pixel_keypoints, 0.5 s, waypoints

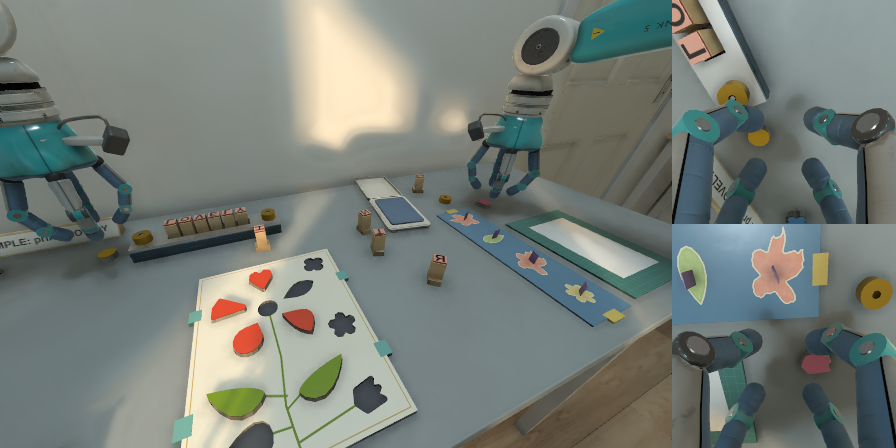R 302 -73 465, 0 84 55, 45 -49 75, 42, tips 0 -28 124, 28 0 123, 0 28 123, -28 0 123. L -322 -1 323, 1 84 54, 69 39 -61, 39, tips 0 26 123, 26 0 123, 0 -26 123, -27 0 123. Base. Head -10 33. Camera 259, 0 -84 -55

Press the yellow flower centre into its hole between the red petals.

R672356611645453608655438587i500500500m500500500r500500500 L206403656270527659250513600t500500500i500500500m500500500r500500500 B500500500
